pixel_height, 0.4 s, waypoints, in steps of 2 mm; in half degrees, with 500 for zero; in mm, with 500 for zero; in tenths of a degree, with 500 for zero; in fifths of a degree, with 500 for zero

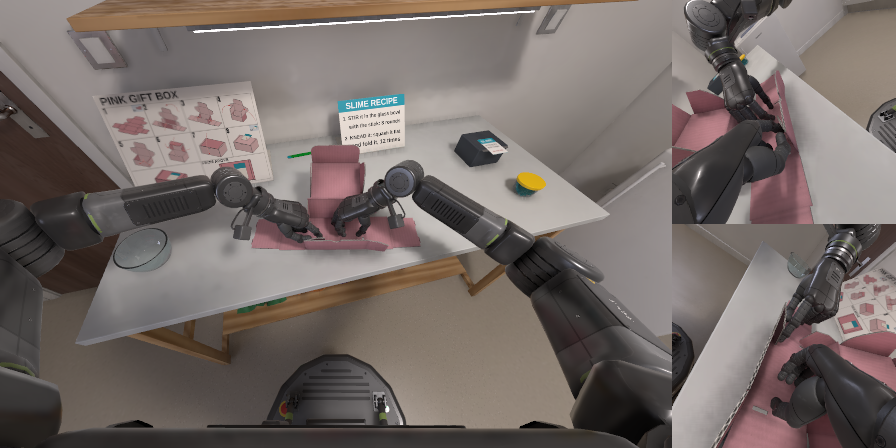R 43 515 371, 0 100 1, -100 0 10, 27, tips 15 26 123, 21 67 124, 4 69 125, -13 73 122, -27 74 110. L -104 503 339, 0 100 -1, -98 0 -19, 0, tips 33 -78 95, 28 -111 121, 5 -40 64, -10 -37 59, -22 -37 55. Base. Head 0 48. Camera 1332, 0 79 62, 100 0 0

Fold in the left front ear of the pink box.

R351235401499500499506t499497501i500504501m500502501r500500500l500500500 L297239414500500500500t500500499i502501500m500500500r500500501l500500500 B500500500 E501501
